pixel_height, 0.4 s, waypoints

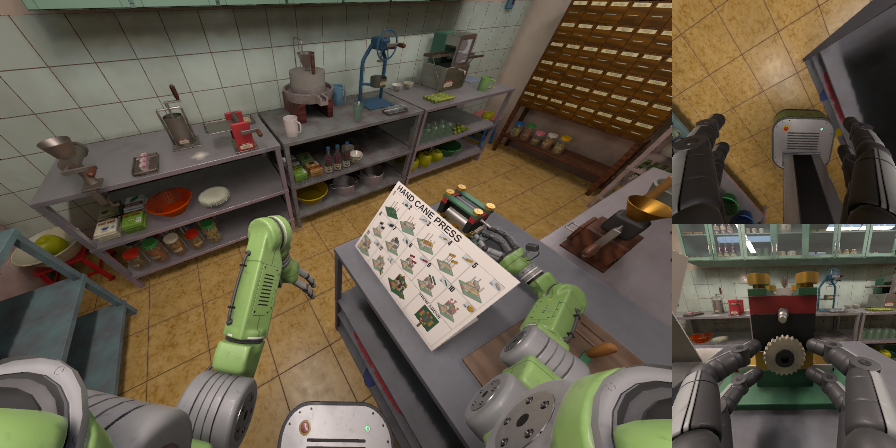R 495 580 497, -47 0 88, 88 0 47, 50, tips 19 -33 147, 18 33 146, -18 34 146, -18 -34 147. L -145 622 323, 0 100 0, 100 0 -1, 126, tips 18 74 147, 18 -74 147, -18 -74 147, -18 74 147. Base. Camera 656, 0 72 69, 100 0 0

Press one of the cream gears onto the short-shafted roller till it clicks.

R482236075499500500501t500500500i500500500m500501500r500500500 L287289033 B500500500
